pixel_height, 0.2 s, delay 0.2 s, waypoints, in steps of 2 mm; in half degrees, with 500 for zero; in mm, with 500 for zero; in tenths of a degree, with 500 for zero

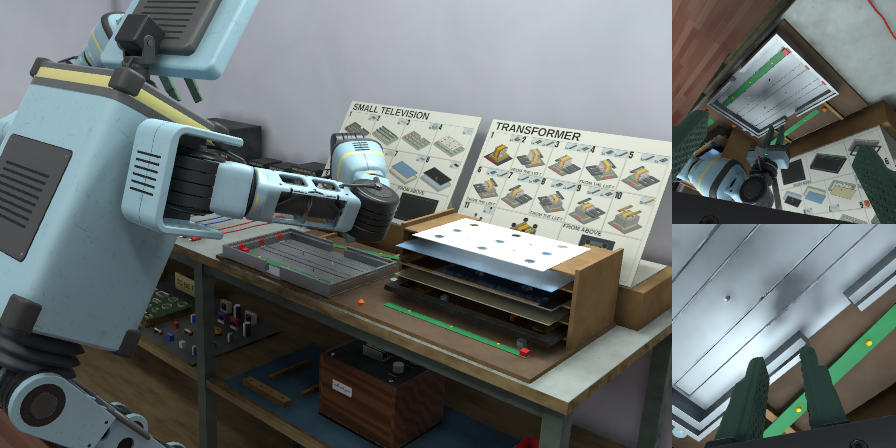R 41 481 1584, 4 100 1, -27 0 96, 25. L -349 180 1679, 44 88 -19, 24 9 97, 110. Base. Camera 1353, 1 28 96, 100 -3 0

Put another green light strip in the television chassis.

R362231438500556499500 L185096587500500500500 B500500500
